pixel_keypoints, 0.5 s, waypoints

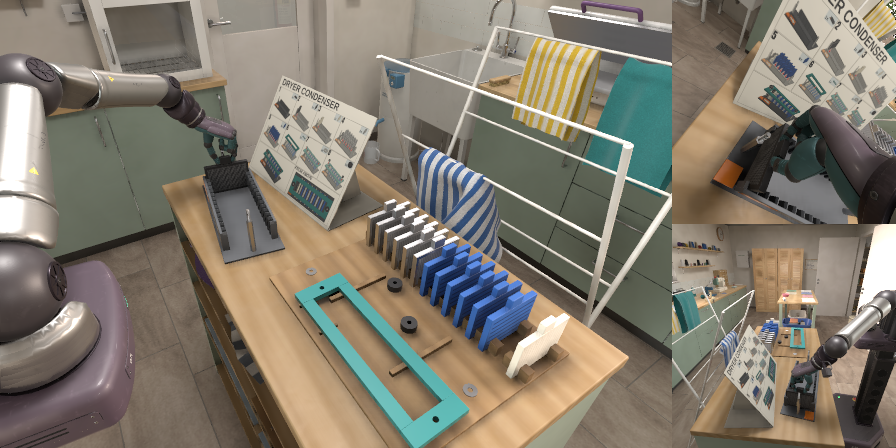R -307 -182 1146, 0 81 59, 91 -24 33, 14, tips 16 27 124, 15 66 126, 6 45 63, -10 43 56, -22 42 51. Base. Camera 639, 0 -81 -59

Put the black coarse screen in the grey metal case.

R382326482382391482397388485t500494500i500506500m500500500r500499500l500500500 B500500500
